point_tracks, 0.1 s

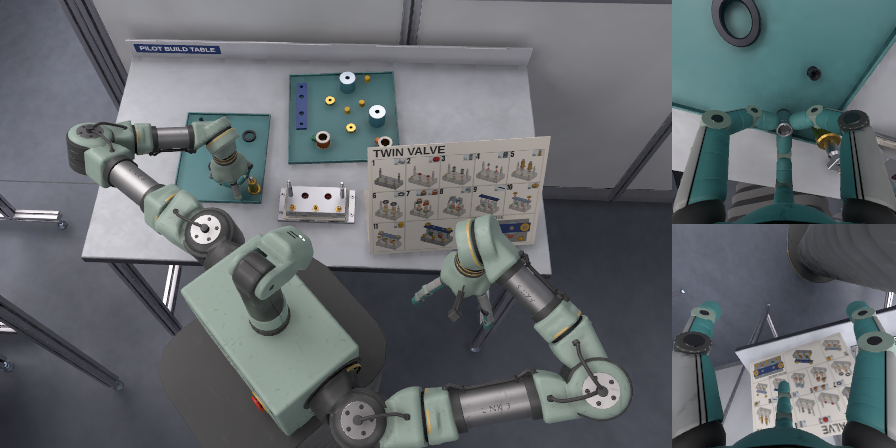R 240 137 1211, 2 46 89, -64 -68 36, 142, tips 0 -82 147, 71 41 147, -71 41 147. L -267 -98 1636, 2 45 89, 68 -66 32, 14, tips 0 16 132, 13 -7 132, -12 -7 132. Base. Camera 1436, -2 -45 -89
0: (467.2, 268.6, 1.105)
1: (486.6, 322.6, 1.182)
2: (428.1, 263.4, 1.241)
3: (0.000, -0.082, 0.147)
4: (0.071, 0.041, 0.147)
5: (-0.071, 0.041, 0.147)
10: (226.7, 161.9, 1.529)
11: (239.4, 182.2, 1.642)
12: (230.2, 190.3, 1.631)
13: (0.000, 0.016, 0.132)
14: (0.013, -0.007, 0.132)
15: (-0.012, -0.007, 0.132)
base: (0.000, 0.000, 0.000)

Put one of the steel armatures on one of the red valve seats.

0: (467.3, 268.7, 1.105)
1: (486.6, 322.7, 1.182)
2: (428.2, 263.5, 1.241)
10: (225.7, 154.6, 1.498)
11: (236.8, 177.4, 1.608)
12: (231.2, 182.3, 1.602)
13: (0.000, 0.012, 0.130)
14: (0.007, -0.004, 0.129)
15: (-0.007, -0.004, 0.129)
